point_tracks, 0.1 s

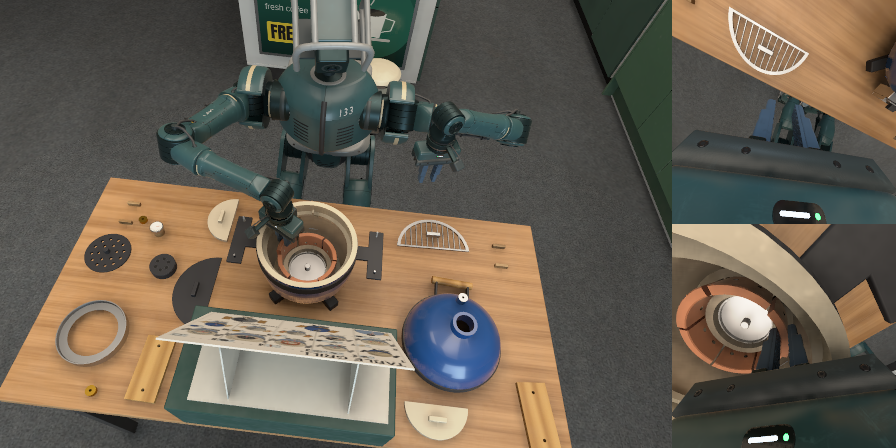R -140 41 1141, -3 51 86, -81 -52 28, 12. L 251 -129 1160, -6 57 82, -99 10 -14, 24. Base. Camera 1879, 5 -55 -83
0: (279.6, 215.0, 1.038)
1: (288.0, 241.5, 1.137)
2: (278.7, 235.2, 1.146)
10: (437.5, 144.6, 1.061)
11: (418.4, 176.6, 1.157)
12: (433.8, 175.3, 1.163)
base: (0.000, 0.000, 0.000)

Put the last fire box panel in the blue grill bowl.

0: (280.2, 216.1, 1.041)
1: (286.8, 241.2, 1.141)
2: (281.0, 237.3, 1.147)
10: (437.5, 144.6, 1.061)
11: (418.4, 176.7, 1.157)
12: (433.9, 175.3, 1.163)
